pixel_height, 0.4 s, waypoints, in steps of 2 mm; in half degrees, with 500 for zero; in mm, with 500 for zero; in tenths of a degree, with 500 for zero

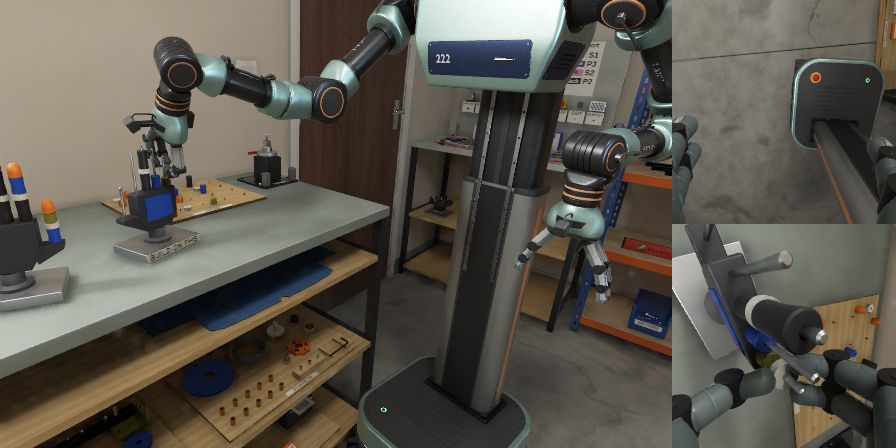R -351 211 835, -33 88 34, -66 -48 59, 9, tips 0 -14 130, 12 12 131, -12 11 130. L 434 349 676, 0 100 0, -66 0 75, 126, tips 0 75 145, 12 -74 147, -12 -74 147. Base. Camera 1226, 1 36 93, 100 -4 0

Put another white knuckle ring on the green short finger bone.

R164174500500500500491t500506497i500493496m500494496 L559276438
